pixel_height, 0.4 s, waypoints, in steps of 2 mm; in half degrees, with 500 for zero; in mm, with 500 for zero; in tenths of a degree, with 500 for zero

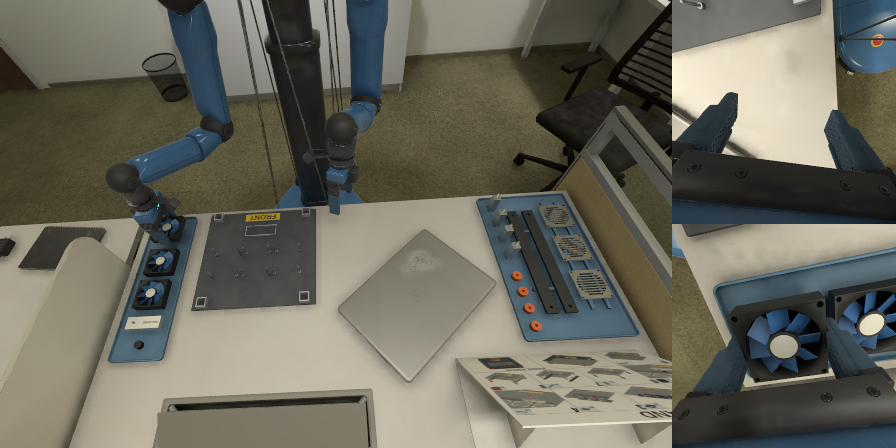R -557 795 547, 0 100 0, 4 0 -100, 79. L -27 735 590, -4 99 -16, 35 16 92, 94. Base. Camera 1598, -5 83 56, 100 6 0

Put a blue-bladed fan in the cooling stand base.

R202235417494500501490 L340197432 B500500500
